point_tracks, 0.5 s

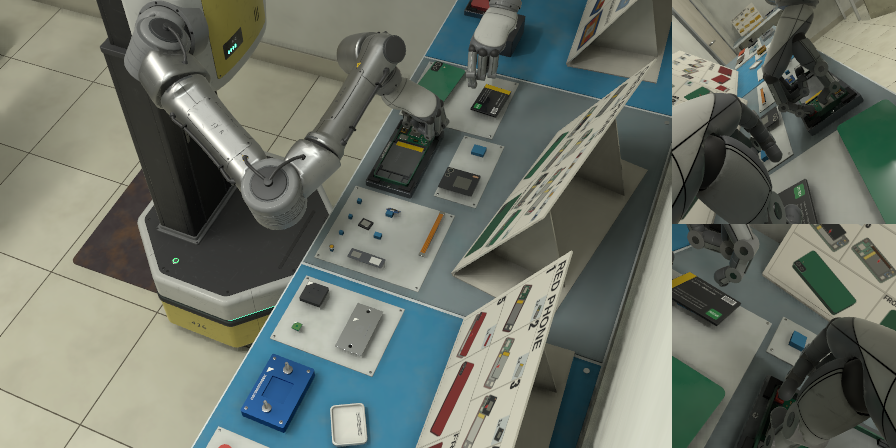R 180 -193 1773, 14 51 85, 89 31 -33, 2, tips 18 38 122, 19 64 124, 7 47 80, -11 44 71. L 294 -299 1798, -2 77 64, 42 -58 70, 28, tips 15 -20 122, 17 -82 124, 7 -47 81, -11 -43 72. Camera 1292, -7 -63 -78
0: (420.1, 90.7, 1.672)
1: (418.4, 126.9, 1.777)
2: (428.3, 129.8, 1.770)
3: (0.018, 0.038, 0.122)
4: (0.019, 0.064, 0.124)
5: (0.007, 0.047, 0.080)
6: (-0.011, 0.044, 0.071)
10: (484.7, 25.7, 1.721)
11: (480.9, 73.3, 1.815)
12: (473.7, 84.0, 1.781)
13: (0.015, -0.020, 0.122)
14: (0.017, -0.082, 0.124)
15: (0.007, -0.047, 0.081)
16: (-0.011, -0.043, 0.072)

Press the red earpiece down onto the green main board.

0: (418.5, 100.9, 1.666)
1: (417.5, 128.7, 1.780)
2: (429.2, 132.5, 1.772)
3: (0.017, 0.038, 0.122)
4: (0.017, 0.072, 0.129)
10: (485.0, 26.0, 1.721)
11: (481.1, 73.6, 1.815)
12: (474.0, 84.3, 1.781)
16: (-0.011, -0.043, 0.071)
